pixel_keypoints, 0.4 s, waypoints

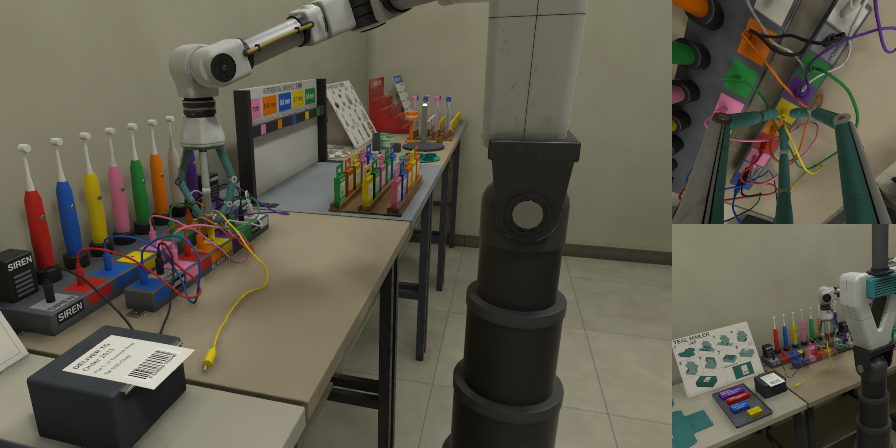R -251 -9 1036, 1 95 31, 95 8 -29, 20, tips 0 -16 200, 15 9 199, -14 9 199. Base. Camera 391, -1 -95 -31

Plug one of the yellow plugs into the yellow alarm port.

R368403500367490499381493501t500506500i496497500m503498500 B500500500
